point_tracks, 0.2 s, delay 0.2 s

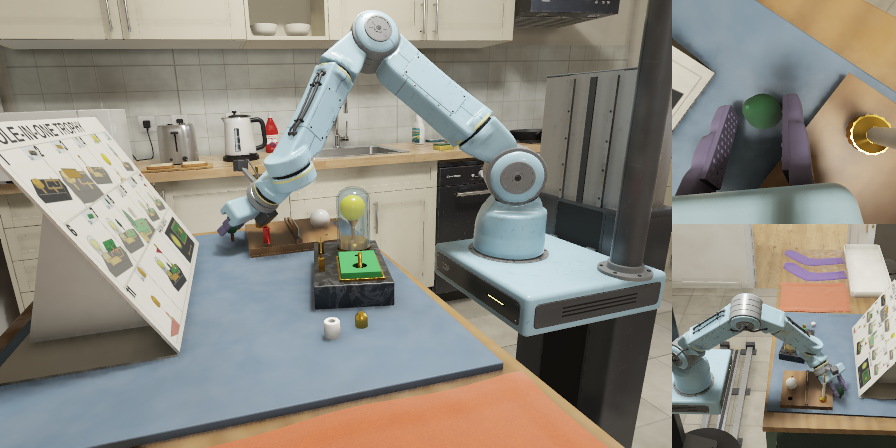R -208 1 893, -64 54 54, 49 -26 83, 37. Base. Camera 279, -4 -96 -27
0: (268.0, 190.1, 0.828)
1: (227.1, 226.9, 0.870)
2: (245.5, 219.9, 0.917)
base: (0.000, 0.000, 0.000)

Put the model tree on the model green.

0: (267.2, 190.6, 0.828)
1: (229.5, 226.2, 0.877)
2: (241.8, 221.5, 0.909)
